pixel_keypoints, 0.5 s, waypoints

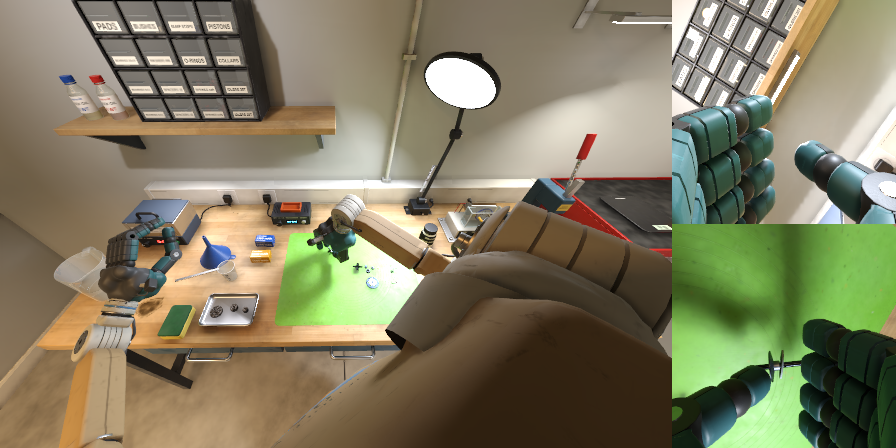R -10 87 853, -16 46 87, -45 -82 35, 24, tips 0 -25 179, 43 25 183, 14 25 183, -14 25 183, -43 25 183. L -482 22 608, 9 -89 45, 51 43 75, 16, tips 0 23 180, 43 -19 183, 14 -19 183, -14 -19 183, -43 -19 183. Camera 731, 0 -71 -70

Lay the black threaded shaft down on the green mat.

R499507519498538507495528509t500503499i500499499m500499499r500499499l500499499 L301576501329514500314506501t500501500i500500500m500500500r500500500l500500500
